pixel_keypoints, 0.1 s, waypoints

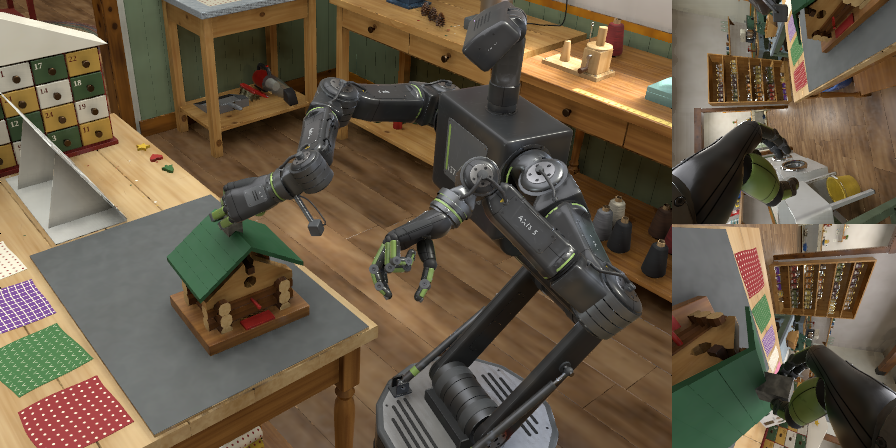R -211 -13 1497, -43 20 88, -83 29 -47, 26, tips 15 27 124, 24 67 126, 5 67 125, -10 43 56, -22 42 51. L 110 110 1199, -11 97 -20, 99 8 -12, 35, tips 15 -22 124, 24 -72 126, 6 -72 125, -10 -40 66, -21 -39 59. Base. Camera 1049, 0 -84 -54

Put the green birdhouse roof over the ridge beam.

R417483507404498504391505508t503534485i497482493m500483493r500500500l501499501 L572493500584602500548597500t500500500m501499500r500500500l500500500 B500500499
